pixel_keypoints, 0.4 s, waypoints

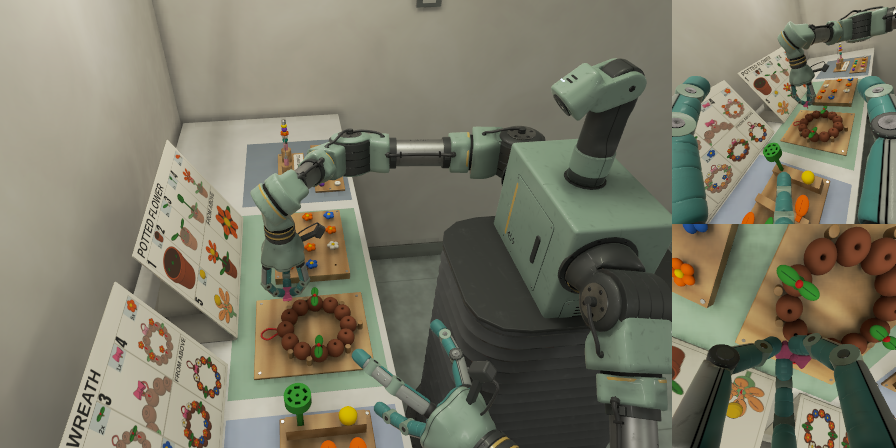R -104 137 1065, 2 77 64, 9 63 -77, 10, tips 0 -11 146, 12 7 146, -12 7 146. L 81 193 675, -59 -45 67, 77 -56 31, 142, tips 0 82 147, 71 -41 147, -71 -41 147. Base. Camera 871, -1 -77 -63

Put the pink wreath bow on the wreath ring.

R441562473447618471447630478t500506498i492495496m508495496 L625806500600655500513770500 B500500500
